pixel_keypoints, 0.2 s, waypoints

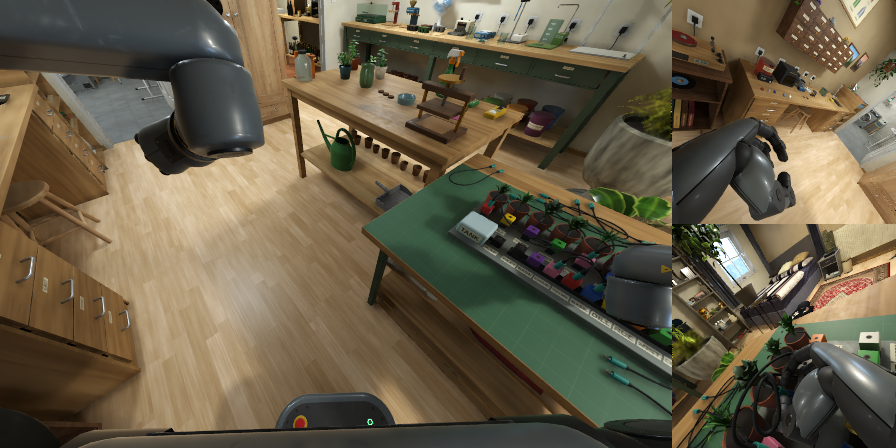R 670 110 515, 37 -30 88, 84 51 -18, 6, tips 18 31 107, 25 62 109, 6 44 75, -13 40 67. L -254 -150 385, -21 -39 90, 90 -43 3, 5, tips 17 -31 108, 25 -61 109, 6 -44 75, -13 -40 66. Base. Head -1 47. Camera 527, 0 -68 -74

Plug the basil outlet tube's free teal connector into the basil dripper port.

R837616505780562505795574503t500501500i500500500m500500500r500500500 L316375500358365500347372500t500500500i501500500m500500500r500500500 B500500500
